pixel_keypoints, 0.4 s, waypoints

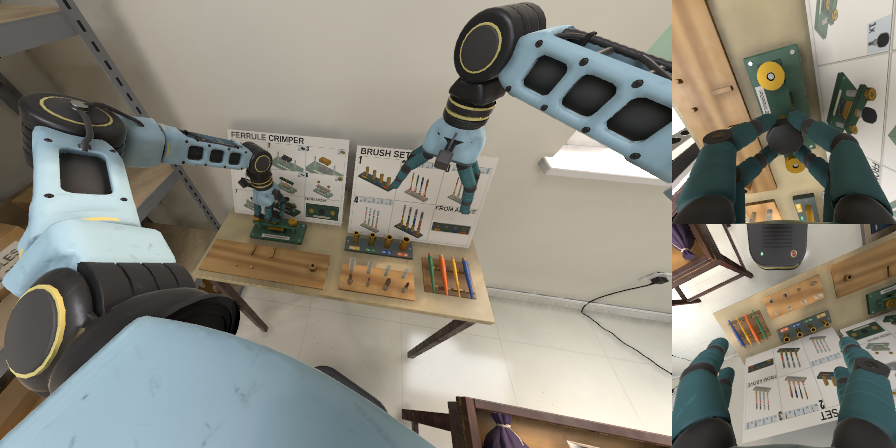R 184 -67 428, 0 62 78, -86 -40 32, 112, tips 19 -66 131, 19 66 131, -19 66 131, -19 -66 131. L -207 -29 742, 0 62 78, 40 -72 57, 11, tips 22 11 129, 19 -16 130, -19 -13 129, -19 17 131. Base. Camera 662, 0 -62 -78

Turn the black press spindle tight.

R621357500 L428444500439482496435487505t497495497i500515493m500510496r500483494 B500500500
